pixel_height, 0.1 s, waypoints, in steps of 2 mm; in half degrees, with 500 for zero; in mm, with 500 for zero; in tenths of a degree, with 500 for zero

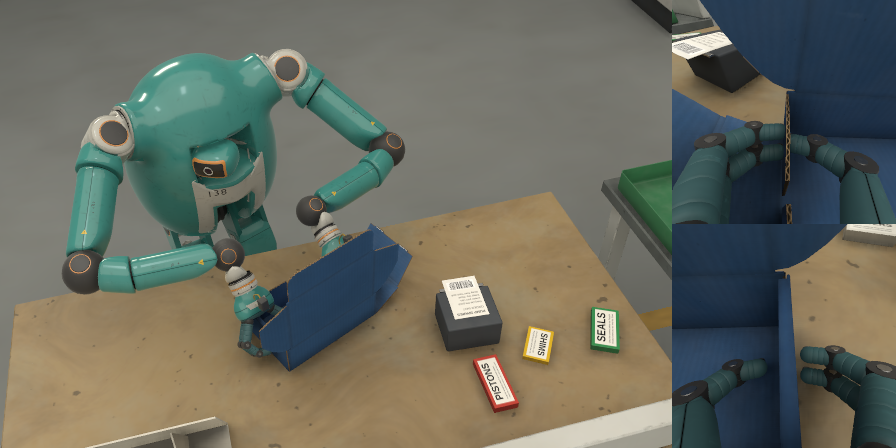R -202 1307 976, 39 76 -52, -78 -3 -63, 31, tips 0 -25 130, 12 24 130, -12 23 130. L 0 1284 1106, 52 50 -69, -79 -1 -61, 0, tips 0 9 129, 12 -6 130, -12 -6 130. Base. Camera 2180, -4 69 72, 100 5 0

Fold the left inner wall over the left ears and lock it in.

R272355430484500513503t500499500i500501500m500502501 L365295446499500499500t500487491i500508496m500511492 B500500500
